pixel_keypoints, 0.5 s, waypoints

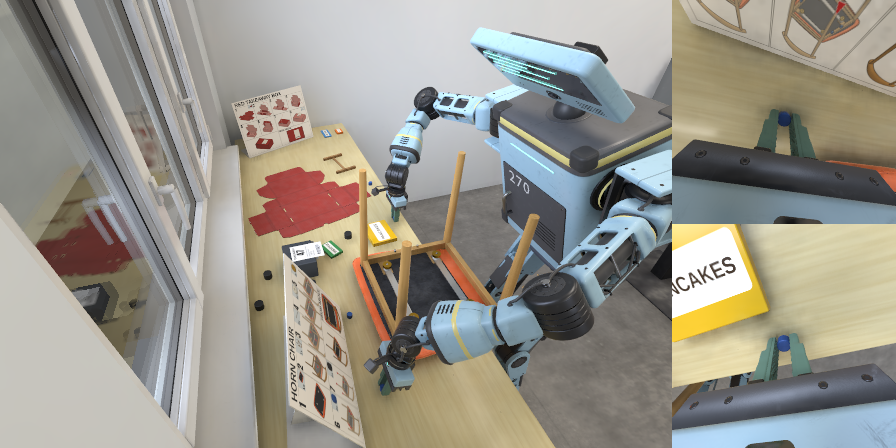R 247 -28 1507, 6 78 63, -22 -60 77, 17. L 127 426 947, -21 80 56, -23 -59 77, 17. Base. Camera 945, -6 -78 -62

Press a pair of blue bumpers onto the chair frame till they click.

R559445489558483494557480486 L561689478546725473548736486 B500500500
